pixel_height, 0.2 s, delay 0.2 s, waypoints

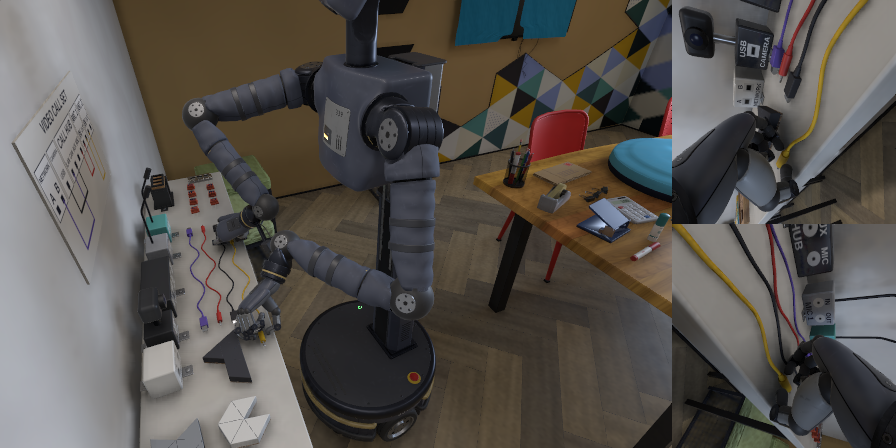R -341 710 943, -23 78 58, -93 0 -37, 10, tips 17 29 106, 18 65 107, 6 44 74, -10 40 66, -22 39 60. L -183 709 566, 24 79 -57, 92 1 40, 10, tips 18 -29 106, 18 -65 108, 6 -43 74, -10 -40 66, -21 -39 60. Base. Camera 710, -1 57 82, 100 2 0

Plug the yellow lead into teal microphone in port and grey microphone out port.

R231241000500500500492t500505501i501492501m500500500r500500500l500500500 L262340000500500499492t500495500i500507500m500500500r500500500l500500500 B500500500
